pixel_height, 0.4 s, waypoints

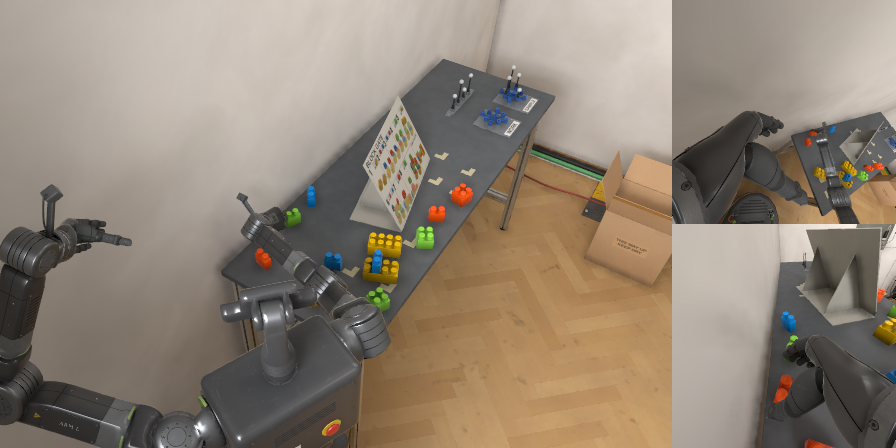R -235 1444 1403, -38 79 48, 78 0 62, 80, tips 15 -1 125, 21 94 126, 4 95 126, -12 95 121, -27 92 108. L -455 904 840, 68 58 46, 70 -30 -65, 96, tips 15 12 123, 21 -106 124, 4 -106 125, -13 -107 122, -28 -104 102. Base. Camera 1540, 0 72 69, 100 0 0

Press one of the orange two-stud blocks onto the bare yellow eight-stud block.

R264221090500500500501t500499500i500500500m500500500r500500500l499503498 L112233637500500500500m500500500 B500500500
